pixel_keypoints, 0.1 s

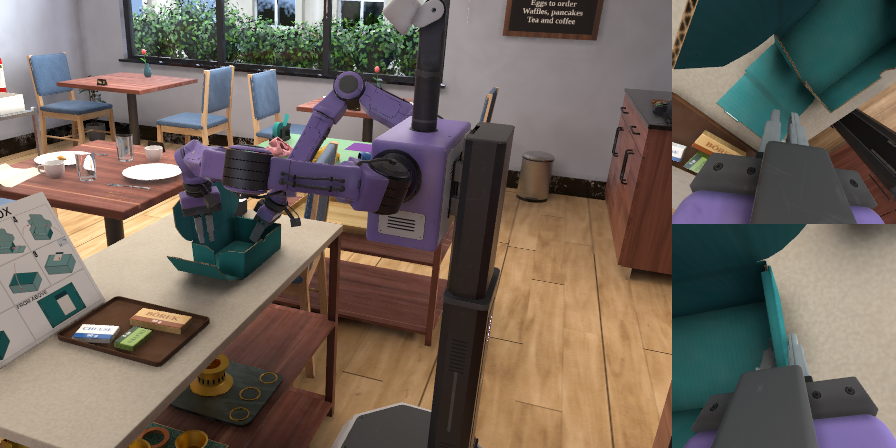R -243 38 1806, -47 74 48, 35 -35 87, 14. L -333 31 1511, 4 90 44, 94 -18 29, 14. Base. Camera 722, 3 -93 -36

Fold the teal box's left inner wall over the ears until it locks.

R437477501418522504421518499 L352460473367521481354527476 B500500500
